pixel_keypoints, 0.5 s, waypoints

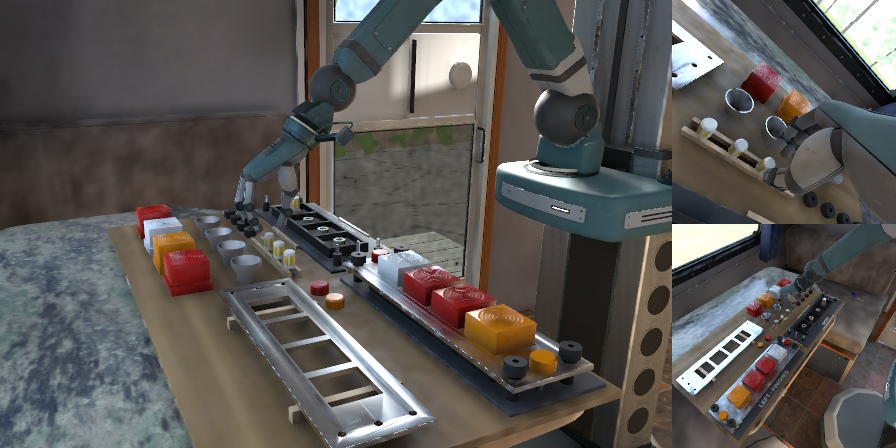R -108 -4 998, 0 96 30, -95 10 -31, 24, tips 15 27 125, 24 66 125, 7 66 125. Base. Camera 681, 0 -95 -30

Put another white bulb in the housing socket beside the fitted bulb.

R431407507448513508418518506t500499500i500499500m500499500 B500500500
